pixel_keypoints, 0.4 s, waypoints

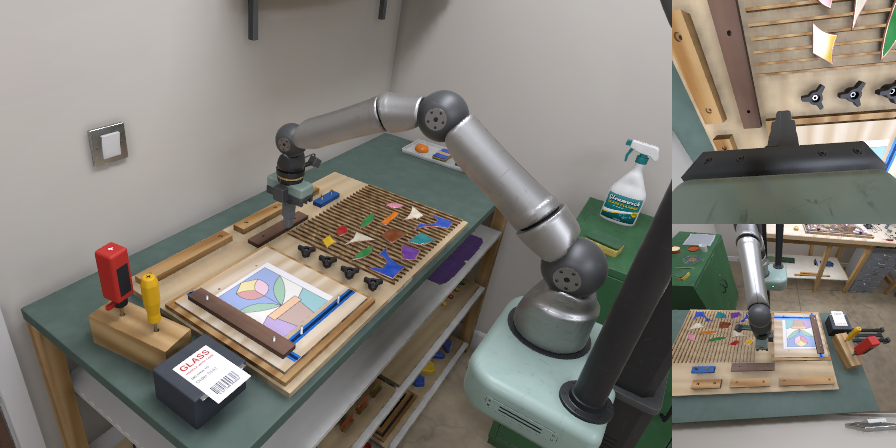R -122 -5 1290, -9 85 51, 81 36 -46, 0. Base. Camera 762, 8 -86 -51

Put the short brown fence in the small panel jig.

R453430510442486516460499502 B500500500
